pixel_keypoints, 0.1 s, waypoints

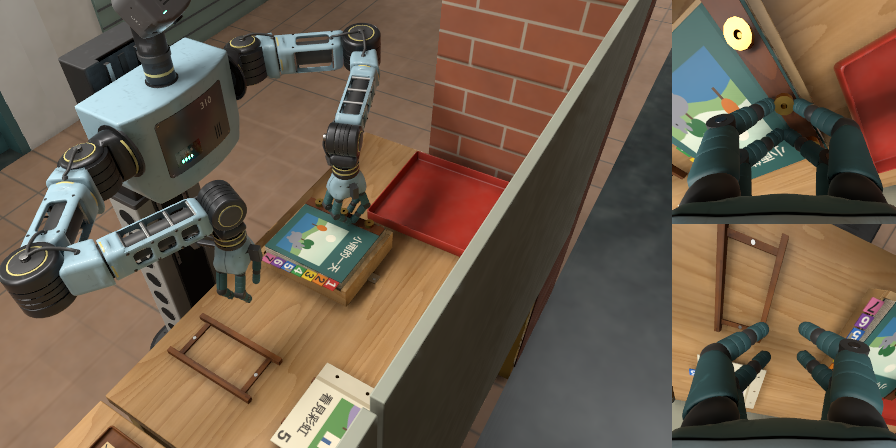R -184 122 1146, 5 70 71, 25 -70 67, 30, tips 19 -23 131, 19 23 131, -19 23 131, -19 -24 131. L 27 -21 1358, 4 70 71, 90 -33 27, 15, tips 19 16 130, 19 -16 131, -19 -6 127, -19 6 128. Base. Camera 1048, -5 -70 -71

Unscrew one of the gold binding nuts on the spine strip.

R396530500402607498412574502t500500500i500500500m500500500r500500499 L512426502516480502510487502t500491496i500515494m500506497r500495497 B500500500
